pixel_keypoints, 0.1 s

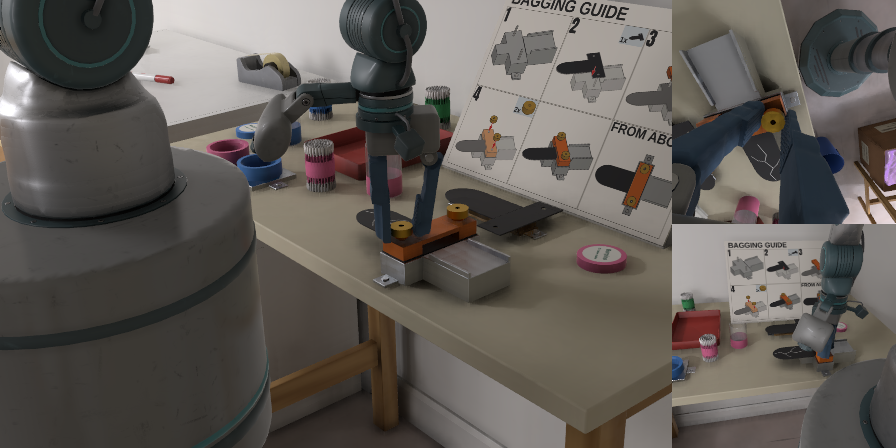R 66 6 1098, 6 91 41, -100 6 0, 26. Camera 514, -6 -91 -40

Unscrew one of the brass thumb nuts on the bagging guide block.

R551366493567502500542513486
